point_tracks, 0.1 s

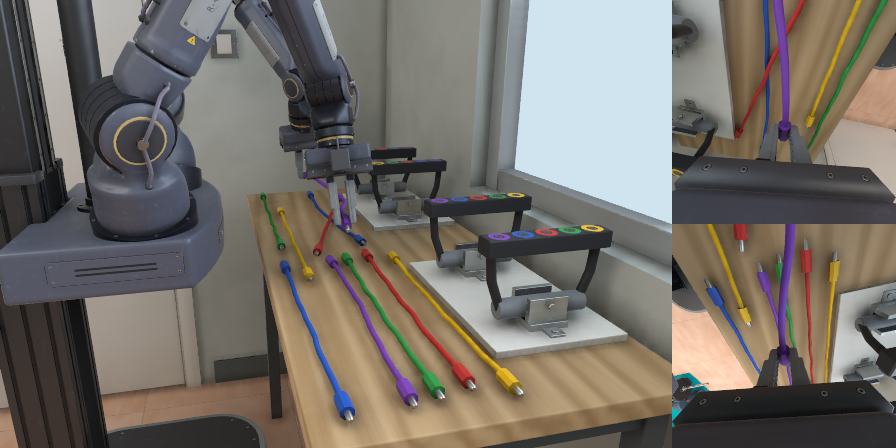R 15 -11 907, 13 99 2, 99 -13 9, 15. L -75 -127 1291, 0 83 56, -94 18 -27, 15. Base. Camera 376, -1 -96 -30
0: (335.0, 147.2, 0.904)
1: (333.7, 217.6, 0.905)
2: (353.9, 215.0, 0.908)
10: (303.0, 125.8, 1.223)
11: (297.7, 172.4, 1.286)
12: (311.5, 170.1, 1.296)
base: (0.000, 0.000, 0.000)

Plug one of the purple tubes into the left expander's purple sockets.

0: (346.6, 127.5, 0.925)
1: (350.4, 195.6, 0.942)
2: (361.5, 194.0, 0.942)
10: (311.3, 110.7, 1.257)
11: (311.6, 158.5, 1.311)
12: (319.2, 156.9, 1.317)
